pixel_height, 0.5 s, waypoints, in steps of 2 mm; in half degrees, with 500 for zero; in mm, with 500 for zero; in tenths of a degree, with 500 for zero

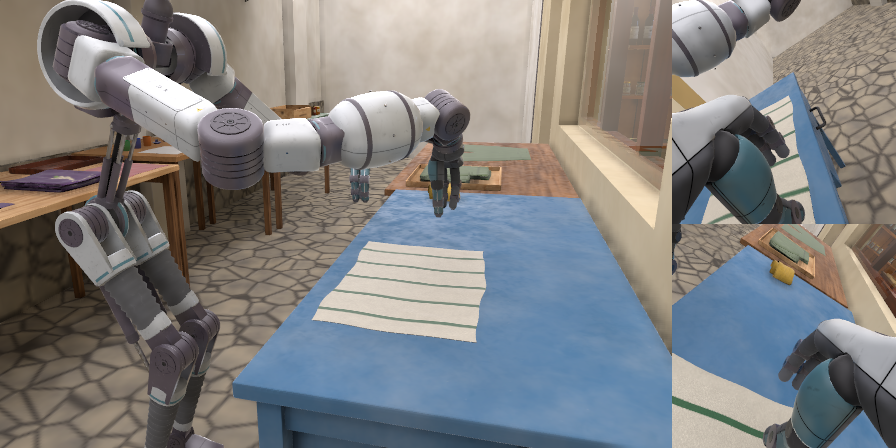R 250 321 1255, 0 100 0, 41 0 91, 59, tips 21 18 153, 30 97 155, 6 98 155. L 61 320 1376, -4 98 -19, 16 19 97, 58, tips 21 -19 153, 30 -97 155, 6 -97 154. Base. Camera 1272, 0 28 96, 100 2 0

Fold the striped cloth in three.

R464238450499502500501t500500500m500500500 L371229451519502496501t500500500i500500500m500500500 B500500500
